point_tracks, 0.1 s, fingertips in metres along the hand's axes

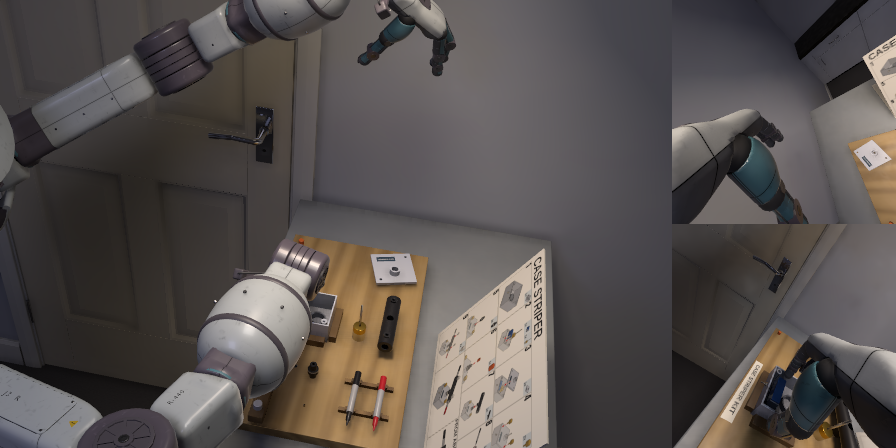R -68 152 1518, -4 72 69, 20 -67 71, 44, tips 22 14 153, 21 101 154, 9 55 93. L 123 -301 1470, -27 52 81, -95 -4 -30, 119, tips 21 14 152, 30 -130 154, 6 -130 154. Base. Camera 1157, 6 -78 -63
0: (300.2, 259.4, 1.435)
1: (295.8, 315.4, 1.495)
2: (303.4, 290.6, 1.540)
3 thumb: (0.022, 0.014, 0.153)
4 index: (0.021, 0.101, 0.154)
5 middle: (0.009, 0.055, 0.093)
10: (425.1, 12.7, 1.373)
11: (366.1, 56.5, 1.449)
12: (435.9, 63.9, 1.491)
13 thumb: (0.021, 0.014, 0.152)
14 index: (0.030, -0.130, 0.154)
15 middle: (0.006, -0.130, 0.154)
base: (0.000, 0.000, 0.000)

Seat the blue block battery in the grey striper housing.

0: (300.1, 259.8, 1.435)
1: (295.7, 315.7, 1.496)
2: (303.4, 290.8, 1.541)
4 index: (0.022, 0.101, 0.154)
10: (425.2, 12.7, 1.372)
11: (366.1, 56.5, 1.449)
12: (436.0, 63.9, 1.490)
13 thumb: (0.021, 0.013, 0.152)
